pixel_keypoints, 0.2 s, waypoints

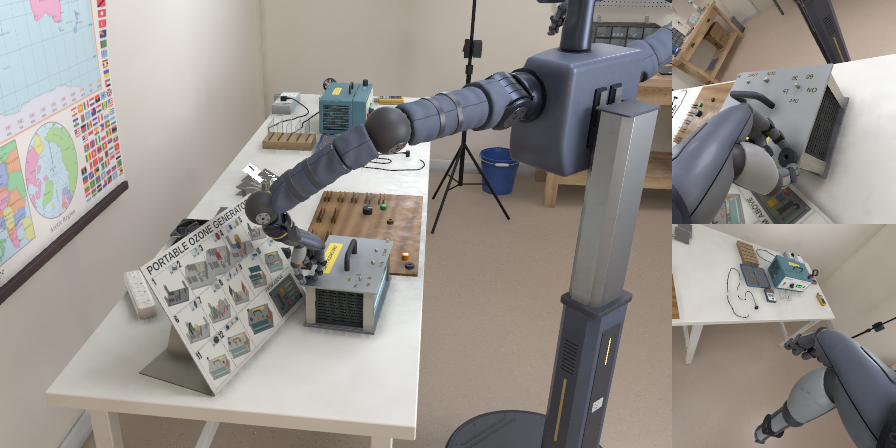R 703 -578 2101, 0 91 42, -60 -33 72, 96, tips 15 -12 123, 21 106 124, 4 106 125, -13 107 122, -28 104 102. L -62 123 1585, 0 91 43, -83 24 -51, 9, tips 16 -30 123, 16 -64 125, 7 -44 72, -10 -40 64, -21 -39 58. Base. Camera 909, 0 -91 -42

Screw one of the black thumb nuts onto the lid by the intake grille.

R734155500 L471508500468580501476575498t504463483i507536480m500500497r500500497l501500498 B500500500
